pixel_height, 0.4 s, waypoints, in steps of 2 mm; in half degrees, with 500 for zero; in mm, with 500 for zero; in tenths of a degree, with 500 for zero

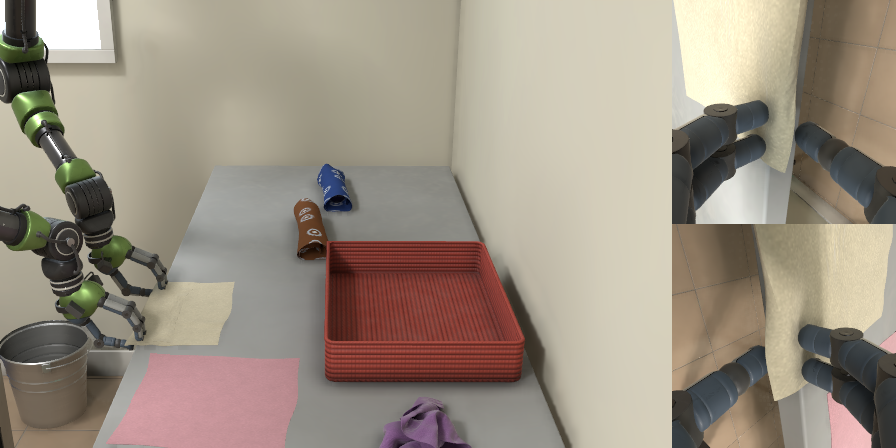R -383 786 1391, 75 67 0, 67 -75 -1, 16, tips 0 -15 145, 12 17 147, -12 18 147. L -383 786 1609, 74 67 0, -67 74 1, 16, tips 0 15 146, 12 -18 147, -12 -18 147. Base. Camera 1587, 0 37 93, 100 0 0

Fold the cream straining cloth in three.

R132333405500500501484t500507500i500490499m500491500 L155283404500500501486t500492500i500508500m500507500 B500500500
